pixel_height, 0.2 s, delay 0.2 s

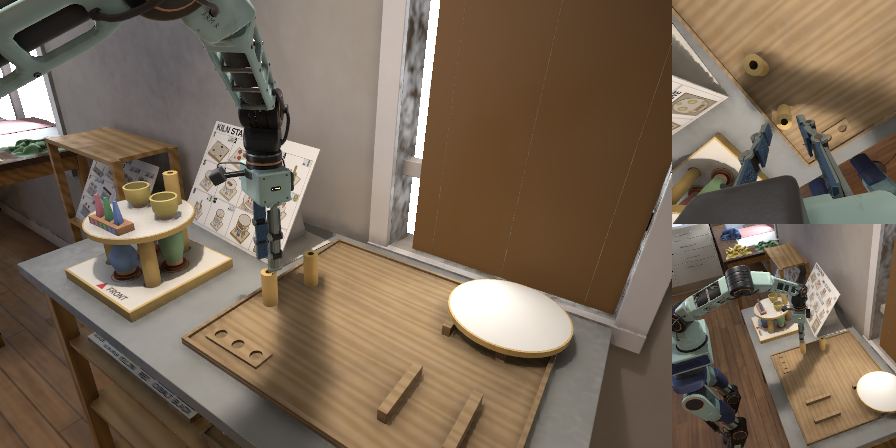R -124 415 718, -1 100 -1, 53 0 -85, 46. Base. Camera 539, 1 44 90, 100 -2 0

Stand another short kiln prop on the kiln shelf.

R268271083500500500500 B500500500
